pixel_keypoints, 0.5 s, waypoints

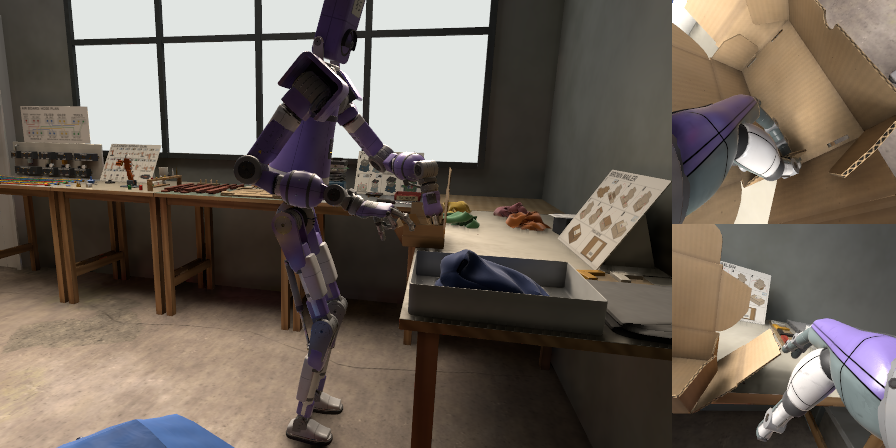R 190 24 1387, 56 79 26, 73 -32 -61, 96, tips 15 -9 124, 24 103 125, 6 103 125, -10 40 66. L 364 16 1662, 25 81 53, 4 -56 83, 51, tips 22 -35 124, 20 -47 116, 5 -155 99, -10 -38 58. Base. Camera 1165, 2 -98 -20

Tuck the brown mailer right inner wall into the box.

R539469506545522506574506506t500500500i500501500m500501501r500500500 L591470500594502498595515507t501484495i500509495m508504504r500499500 B500500500
